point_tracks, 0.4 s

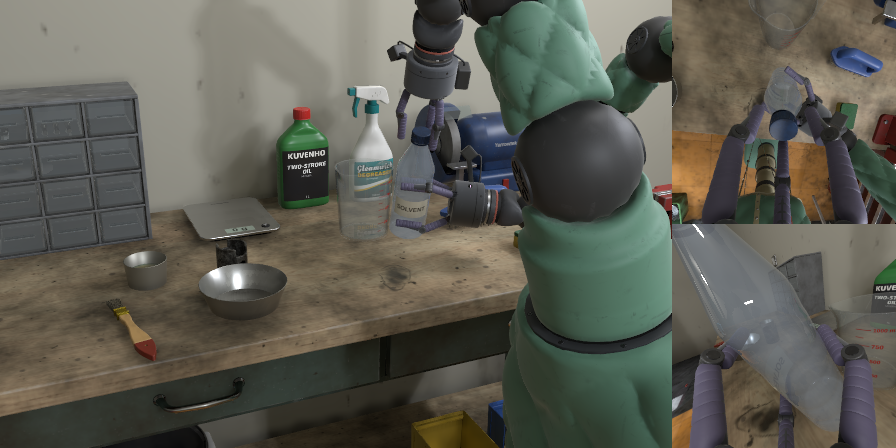R 121 -50 1338, -99 -12 6, 12 -64 75, 84. L 148 -157 1260, -5 75 66, 50 -55 67, 55. Camera 568, 0 -93 -36
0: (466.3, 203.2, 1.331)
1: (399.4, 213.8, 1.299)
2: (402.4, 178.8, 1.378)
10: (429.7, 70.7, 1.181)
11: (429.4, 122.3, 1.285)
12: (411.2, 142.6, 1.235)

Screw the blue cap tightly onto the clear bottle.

0: (466.5, 203.3, 1.332)
1: (399.6, 212.4, 1.303)
2: (402.4, 180.3, 1.375)
10: (429.4, 69.1, 1.179)
11: (429.8, 120.8, 1.283)
12: (410.6, 141.6, 1.232)
